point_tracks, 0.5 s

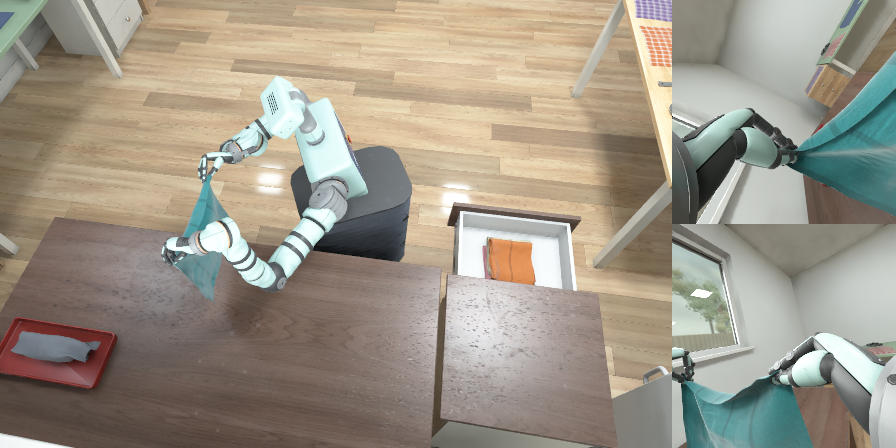R -402 -137 1421, -30 93 -23, -90 -35 -27, 0, tips 12 36 105, 21 40 105, 3 40 106. L -449 99 1271, -43 65 63, 90 34 27, 0, tips 12 -33 105, 19 -39 104, 5 -41 106. Base. Camera 2284, -4 -52 -85
0: (218.0, 143.5, 1.449)
1: (207.3, 179.4, 1.424)
2: (200.9, 177.0, 1.418)
3: (0.012, 0.036, 0.105)
4: (0.021, 0.040, 0.105)
5: (0.003, 0.040, 0.106)
10: (180.9, 231.5, 1.195)
11: (175.1, 260.4, 1.274)
12: (167.8, 258.1, 1.269)
13: (0.012, -0.033, 0.105)
14: (0.019, -0.039, 0.104)
15: (0.005, -0.041, 0.106)
base: (0.000, 0.000, 0.000)

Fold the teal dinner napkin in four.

0: (217.7, 143.5, 1.447)
1: (207.7, 179.7, 1.423)
2: (201.3, 177.3, 1.417)
3: (0.015, 0.054, 0.099)
4: (0.017, 0.031, 0.101)
5: (0.004, 0.033, 0.103)
10: (181.9, 232.8, 1.198)
11: (176.1, 261.6, 1.277)
12: (168.9, 259.3, 1.272)
13: (0.015, -0.051, 0.098)
14: (0.016, -0.030, 0.100)
15: (0.004, -0.034, 0.102)
